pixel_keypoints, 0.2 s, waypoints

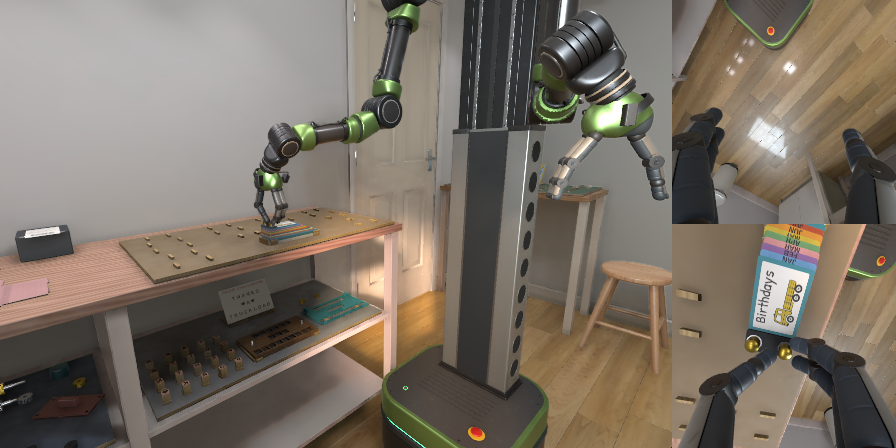R -194 -16 1016, 4 97 22, 86 8 -50, 15, tips 0 -17 146, 12 15 147, -12 15 146. L 443 -54 559, 3 98 22, 97 3 -25, 126, tips 0 75 145, 12 -74 147, -12 -74 147. Base. Camera 295, -3 -97 -22

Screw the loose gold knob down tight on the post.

R431431499428491491440490508i500500500m500500500 L778336500 B500500500
